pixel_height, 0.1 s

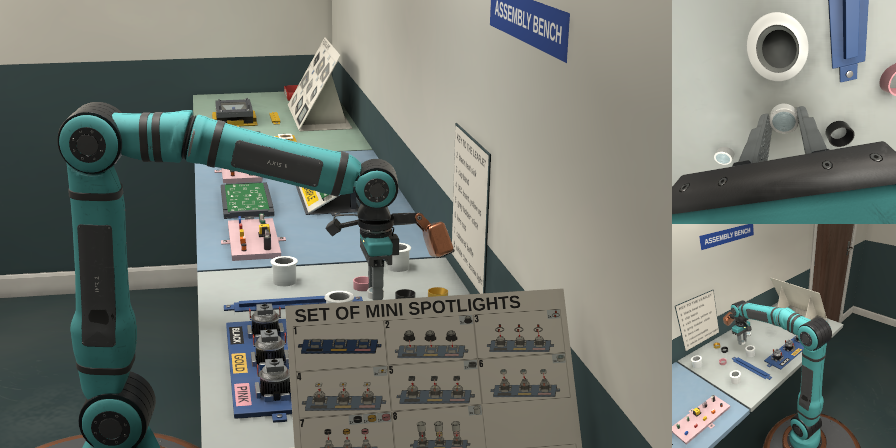R 73 794 1890, 0 100 0, -14 0 99, 33. Base. Camera 858, 0 33 95, 100 1 0

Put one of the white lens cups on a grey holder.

R348278098500500500492 B500500500
